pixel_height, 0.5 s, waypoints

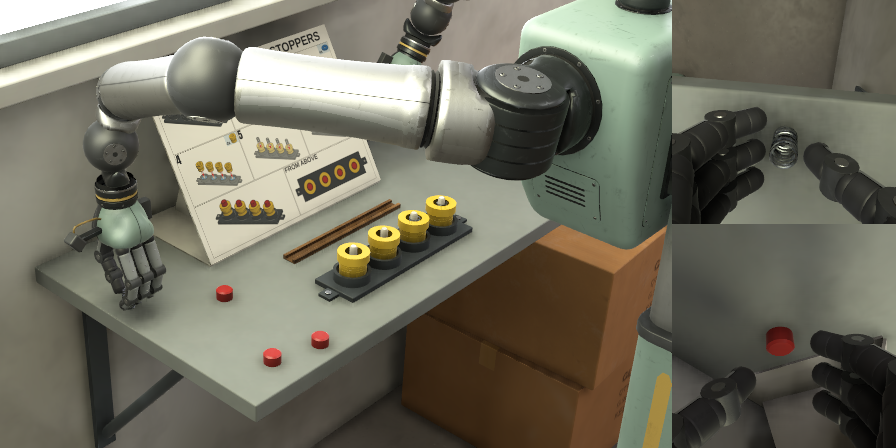R 100 879 1944, -42 86 -28, 48 -5 -88, 37, tips 0 -28 145, 23 26 146, 0 26 147, -23 26 147. L -282 911 1404, 4 100 -3, -74 5 67, 25, tips 0 22 144, 23 -20 146, 0 -20 147, -23 -20 147. Base. Camera 942, 1 49 87, 100 -3 0

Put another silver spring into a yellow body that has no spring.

R374125062500500500499t500500500i500500500m500500500r500500500 L126288029500500500475t500490499i500508500m500508499r500507500 B500500500
